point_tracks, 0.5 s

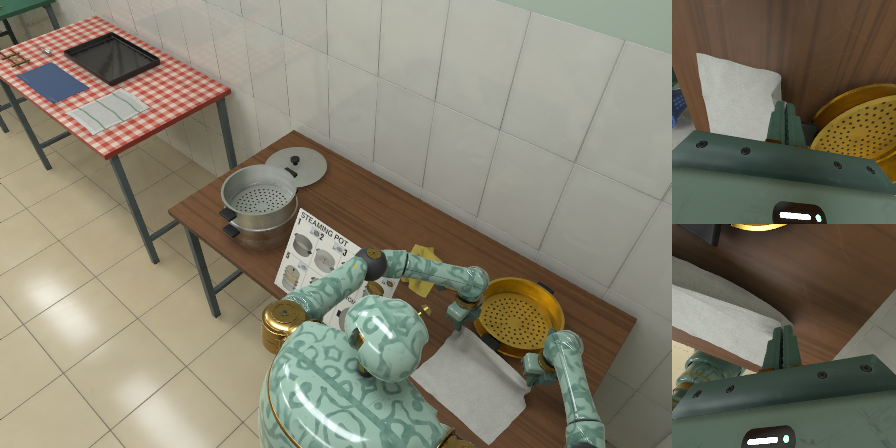R 545 439 1447, -9 65 76, 99 13 1, 2. L 372 307 1570, -1 72 70, 75 -46 48, 2. Base. Camera 1462, -1 -69 -72
0: (548.3, 361.8, 1.357)
1: (527.1, 380.5, 1.447)
2: (534.9, 381.5, 1.448)
10: (465.6, 300.4, 1.486)
11: (460.4, 322.8, 1.575)
12: (455.8, 326.8, 1.565)
base: (0.000, 0.000, 0.000)

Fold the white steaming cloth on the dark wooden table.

0: (529.8, 383.8, 1.333)
1: (506.6, 403.7, 1.417)
2: (515.4, 405.5, 1.418)
10: (452.1, 315.6, 1.471)
11: (444.6, 339.8, 1.554)
12: (440.1, 343.0, 1.543)
